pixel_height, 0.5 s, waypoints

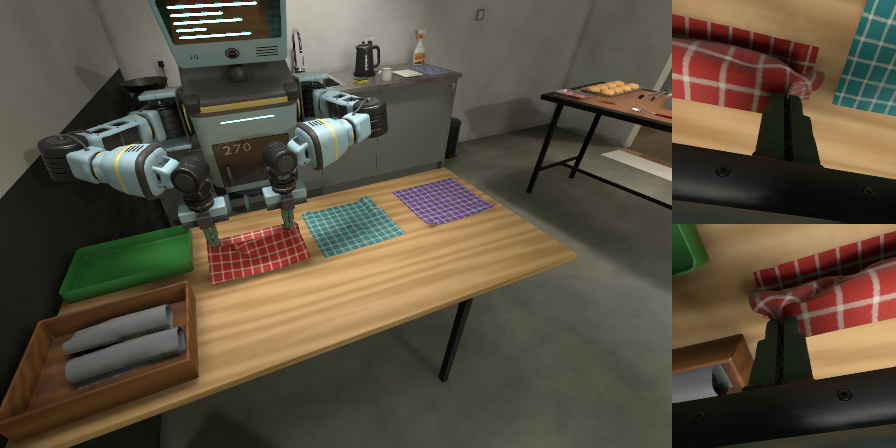R -356 543 685, -2 100 5, 94 0 34, 3. L -159 544 761, -2 100 6, 94 0 34, 3. Base. Camera 681, -2 59 81, 100 4 0

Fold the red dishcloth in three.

R213241131500500500503 L288223129500500500502
